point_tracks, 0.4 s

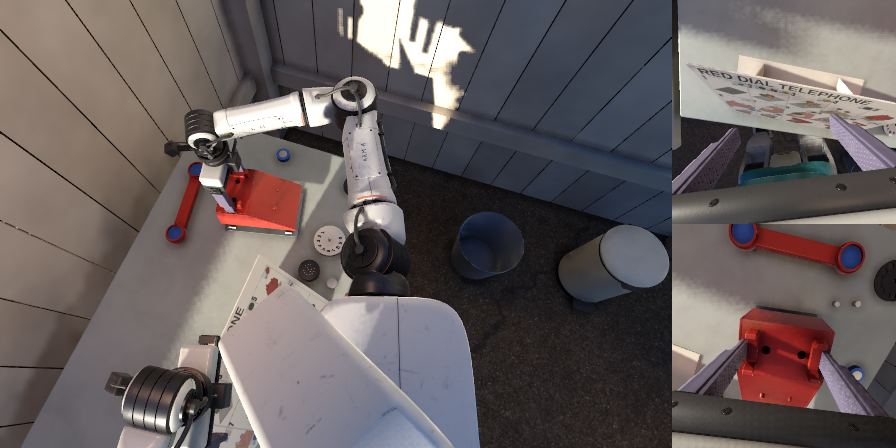R -258 -91 1018, 1 36 93, 11 -93 36, 101. L -192 287 685, 1 36 93, 3 -93 36, 128. Base. Camera 1058, -1 -36 -93
0: (220.5, 163.9, 0.906)
1: (228.7, 209.1, 0.996)
2: (238.3, 166.4, 1.039)
10: (200.1, 393.0, 0.573)
11: (228.3, 345.3, 0.711)
12: (217.3, 438.9, 0.658)
base: (0.000, 0.000, 0.000)

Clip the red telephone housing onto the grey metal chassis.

0: (221.2, 164.5, 0.908)
1: (229.4, 207.9, 0.999)
2: (238.3, 169.0, 1.039)
10: (200.3, 393.1, 0.573)
11: (228.5, 345.3, 0.711)
12: (217.5, 438.9, 0.658)
